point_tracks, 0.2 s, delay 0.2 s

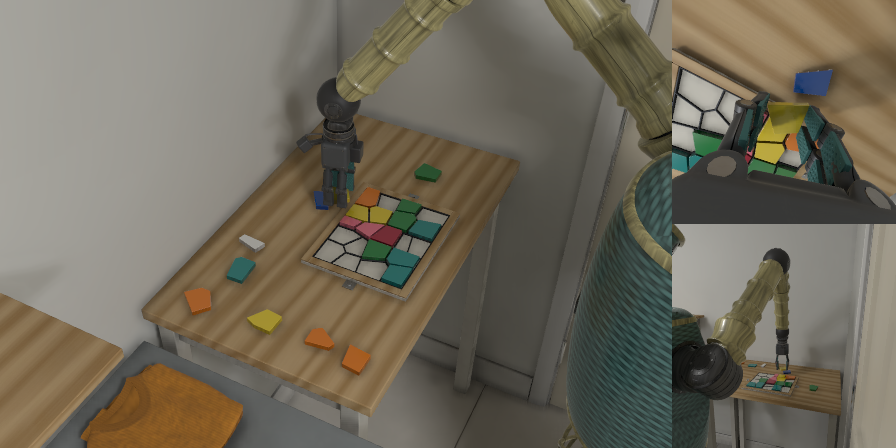R 6 -72 1753, 1 74 67, 26 -65 72, 48. Base. Camera 1173, -1 -75 -66
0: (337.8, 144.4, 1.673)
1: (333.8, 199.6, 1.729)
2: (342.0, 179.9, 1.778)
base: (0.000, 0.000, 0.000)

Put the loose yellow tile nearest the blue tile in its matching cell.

0: (344.4, 180.2, 1.597)
1: (351.9, 235.9, 1.654)
2: (337.4, 216.7, 1.699)
